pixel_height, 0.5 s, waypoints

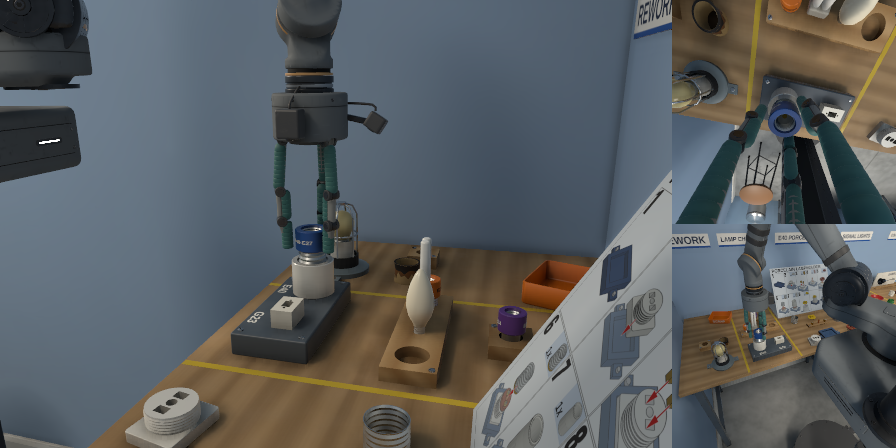R -36 214 714, -1 100 0, 63 0 -78, 55. Camera 326, 0 26 96, 100 2 0

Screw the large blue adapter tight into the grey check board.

R312236112501409501500
